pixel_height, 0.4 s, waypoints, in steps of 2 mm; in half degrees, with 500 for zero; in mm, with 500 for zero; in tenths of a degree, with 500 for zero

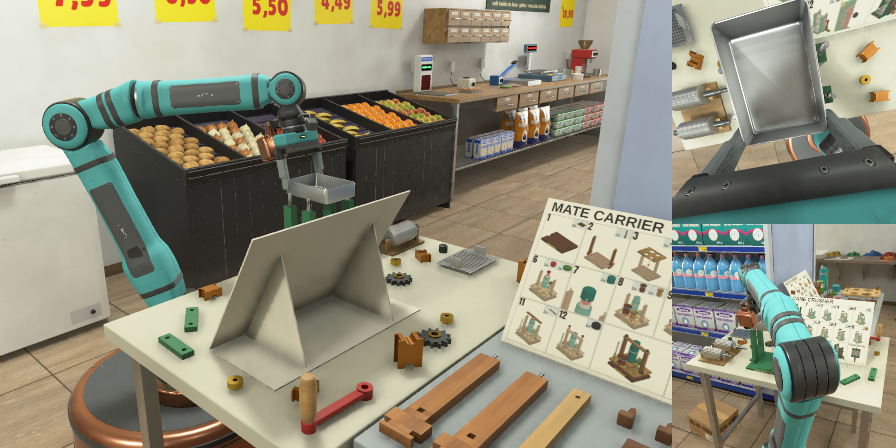R -81 351 1407, 16 97 -15, -68 0 -73, 104. Base. Camera 1401, 0 31 95, 100 0 0

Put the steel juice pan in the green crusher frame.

R302232456500500500490
